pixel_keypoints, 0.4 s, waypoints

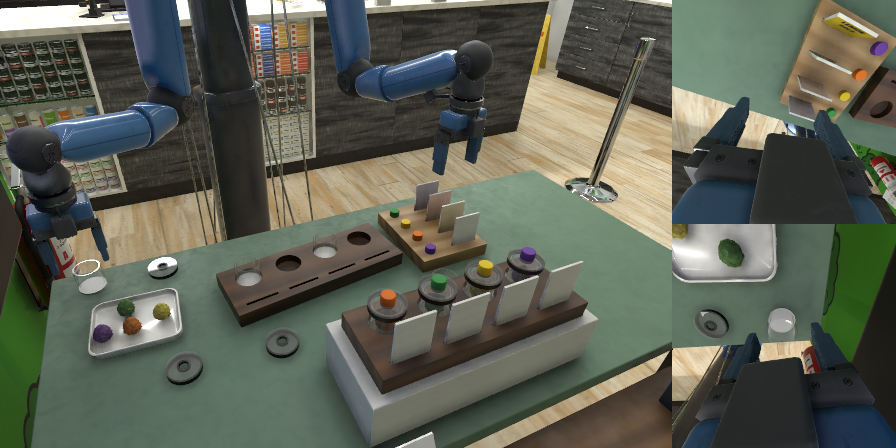R -480 66 836, -1 82 57, -86 28 -42, 74. L 270 -140 1013, -1 83 56, -83 31 -47, 94. Base. Camera 1466, 1 -83 -56

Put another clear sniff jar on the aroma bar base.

R231489527277555524224579525 B500500500
